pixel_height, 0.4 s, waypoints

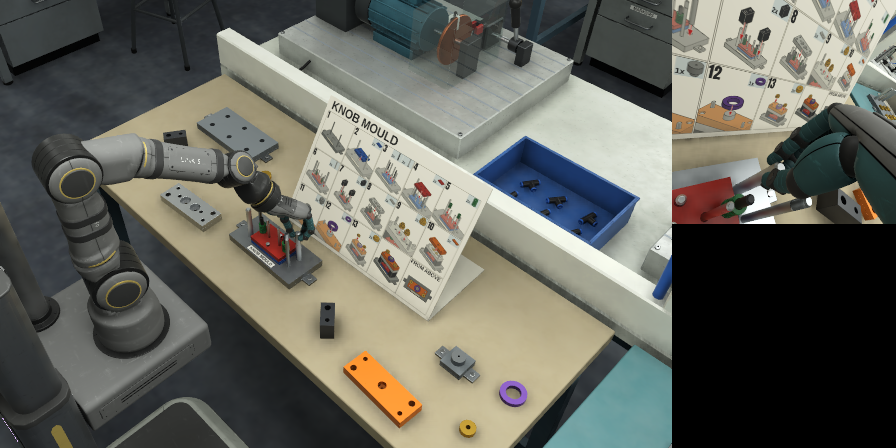R -75 1055 1012, 3 100 6, 100 -2 -10, 6, tips 12 30 105, 17 48 107, 3 47 106. Base. Camera 1151, 0 71 70, 100 0 0

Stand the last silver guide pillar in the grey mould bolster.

R296227109500500500504t500498500i500503500m500503500 B500500500
